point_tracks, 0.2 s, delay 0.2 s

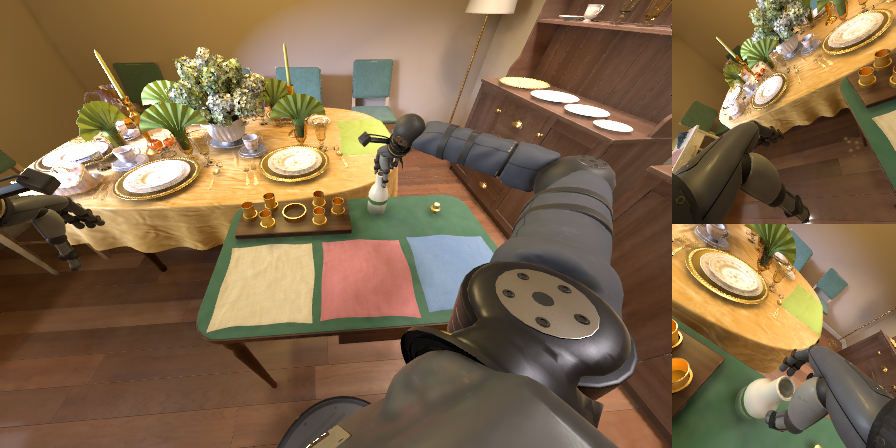R 150 -155 739, 0 71 71, -7 -70 71, 60, tips 15 9 125, 24 84 125, 6 85 125, -10 40 66, -21 39 59. L -489 33 438, 0 71 71, 39 65 -65, 96, tips 15 12 123, 21 -106 124, 4 -106 125, -13 -107 122, -28 -104 102. Base. Head -38 45. Camera 1356, 0 -71 -71
0: (386.3, 140.8, 0.654)
1: (383.1, 183.0, 0.711)
2: (377.9, 169.5, 0.767)
3: (0.015, 0.009, 0.125)
4: (0.024, 0.084, 0.125)
5: (0.006, 0.085, 0.125)
6: (-0.010, 0.040, 0.066)
7: (-0.021, 0.039, 0.059)
10: (24.2, 190.3, 0.353)
11: (73.8, 262.8, 0.400)
12: (94.0, 220.9, 0.476)
13: (0.015, 0.012, 0.123)
14: (0.021, -0.106, 0.124)
15: (0.004, -0.106, 0.125)
16: (-0.013, -0.107, 0.122)
17: (-0.028, -0.104, 0.102)
base: (0.000, 0.000, 0.000)
head: (-0.662, 0.786)

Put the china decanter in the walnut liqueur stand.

0: (386.4, 140.6, 0.654)
1: (382.7, 181.9, 0.714)
2: (378.2, 170.2, 0.763)
3: (0.015, 0.014, 0.125)
4: (0.024, 0.078, 0.125)
5: (0.006, 0.079, 0.125)
7: (-0.022, 0.039, 0.059)
10: (24.1, 190.4, 0.353)
11: (73.7, 262.8, 0.400)
12: (93.9, 221.0, 0.476)
